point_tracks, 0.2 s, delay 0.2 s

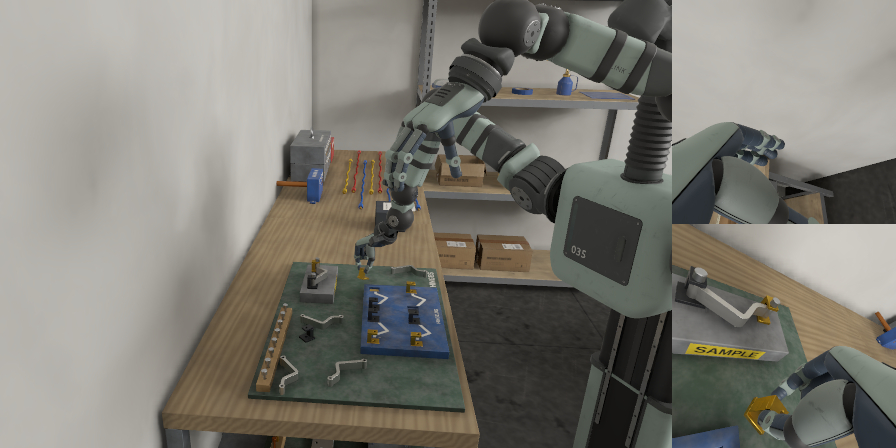R 76 123 1509, -10 95 29, -64 -29 71, 4, tips 13 28 104, 14 52 105, 5 37 53, -8 35 47. L 111 -62 685, -1 93 38, 90 -15 40, 81, tips 13 10 103, 18 -89 104, 3 -89 105, -11 -90 102. Base. Camera 1613, 2 -93 -38
0: (367.5, 226.4, 1.474)
1: (365.3, 268.8, 1.501)
2: (359.5, 265.8, 1.518)
3: (0.013, 0.028, 0.104)
4: (0.014, 0.052, 0.105)
5: (0.005, 0.037, 0.053)
6: (-0.008, 0.035, 0.047)
10: (430.6, 76.5, 0.640)
11: (455.5, 169.8, 0.705)
12: (388.7, 178.8, 0.664)
13: (0.013, 0.010, 0.103)
14: (0.018, -0.089, 0.104)
15: (0.003, -0.089, 0.105)
16: (-0.011, -0.090, 0.102)
base: (0.000, 0.000, 0.000)

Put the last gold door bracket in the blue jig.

0: (372.3, 228.4, 1.463)
1: (367.4, 271.3, 1.484)
2: (364.3, 268.7, 1.502)
3: (0.014, 0.037, 0.101)
4: (0.015, 0.043, 0.102)
5: (0.005, 0.037, 0.054)
6: (-0.008, 0.035, 0.048)
10: (430.7, 76.3, 0.640)
11: (455.5, 169.6, 0.705)
12: (388.8, 178.5, 0.665)
